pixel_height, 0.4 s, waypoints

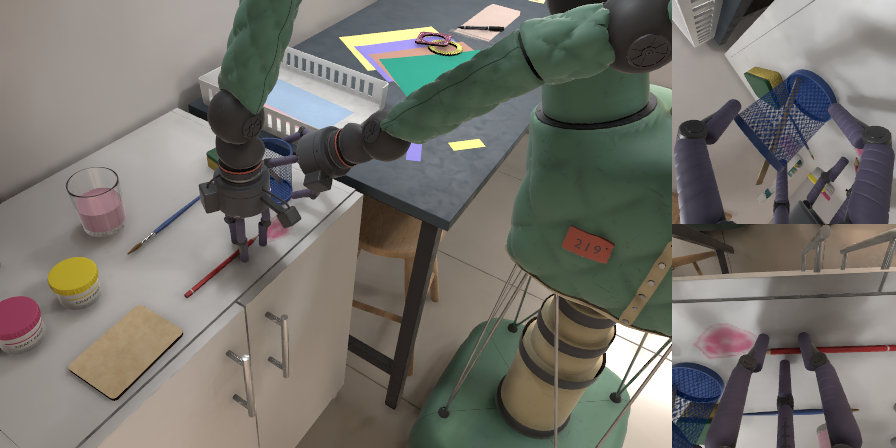R -117 644 651, 0 100 0, -7 0 -100, 40. L -79 593 790, -72 58 39, 51 82 -27, 102. Camera 656, 3 67 74, 100 -5 0

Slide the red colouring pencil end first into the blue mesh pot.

R246243012500500500462 L275168064500500500486
